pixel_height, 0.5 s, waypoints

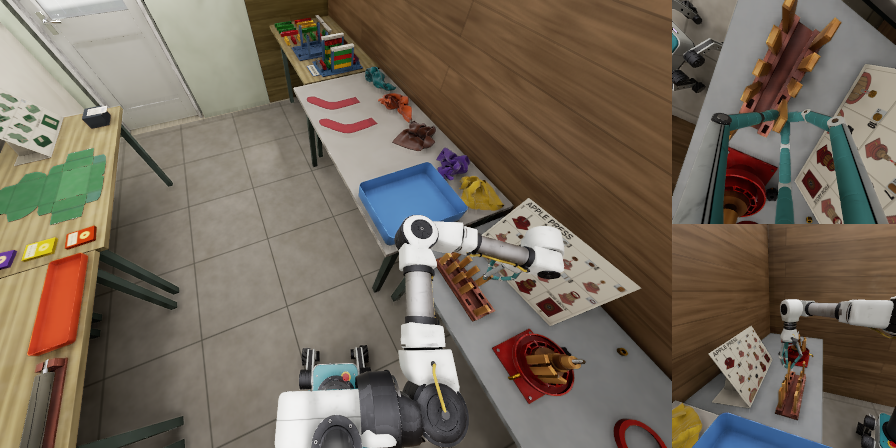R 589 903 314, 0 100 1, 93 -1 37, 5, tips 0 -15 199, 6 4 198, -2 4 199. Base. Camera 1047, 0 85 52, 100 0 0

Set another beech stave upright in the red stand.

R500268224500500500503t500515495i484490493m517487491 B500501500
